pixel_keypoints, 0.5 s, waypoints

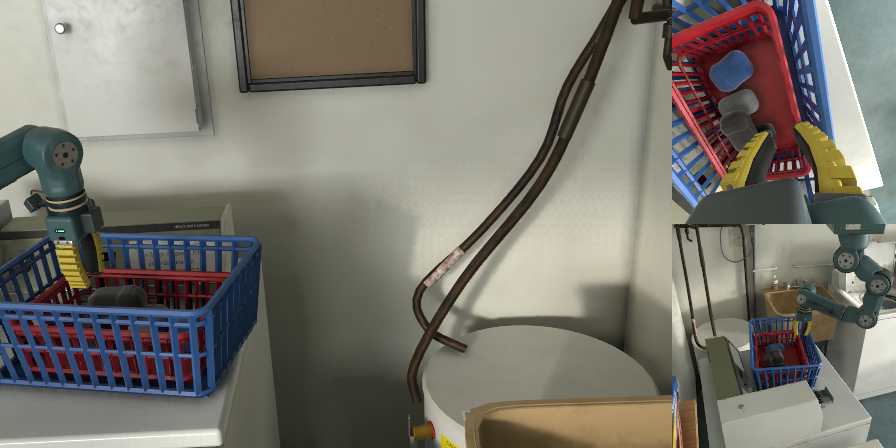R -427 92 1252, 8 89 45, -19 45 -87, 27. Base. Camera 968, -6 -93 -36

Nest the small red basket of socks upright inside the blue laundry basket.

R232471490264542508239584482 B500500500
